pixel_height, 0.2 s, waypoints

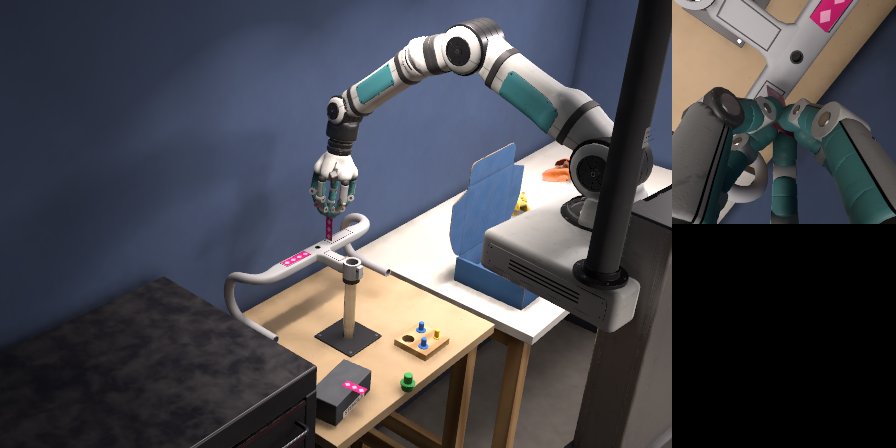R 20 951 1831, -11 99 -13, -51 5 86, 14, tips 0 -15 146, 7 -2 146, 9 13 146, -8 12 146, -12 -4 146. Base. Camera 1251, 2 47 88, 100 -4 0

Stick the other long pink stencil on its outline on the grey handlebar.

R328210300500500500499t500501500i500500500m500500500r500500500l501500499 B500500500
